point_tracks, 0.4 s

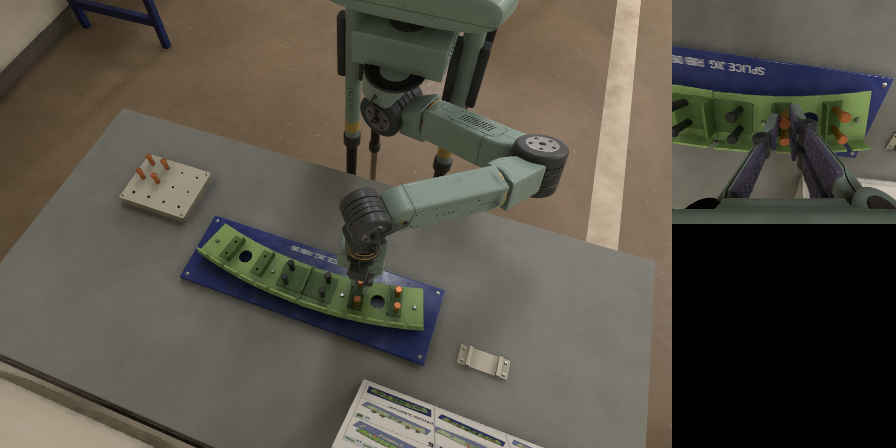R 50 112 943, 1 50 86, 97 19 -13, 12. Base. Camera 1823, -3 -50 -87
0: (361.8, 251.8, 0.840)
1: (351.8, 277.0, 0.946)
2: (367.5, 280.3, 0.941)
base: (0.000, 0.000, 0.000)

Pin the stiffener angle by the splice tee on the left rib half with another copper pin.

0: (361.7, 254.5, 0.850)
1: (352.8, 279.3, 0.955)
2: (366.4, 282.2, 0.952)
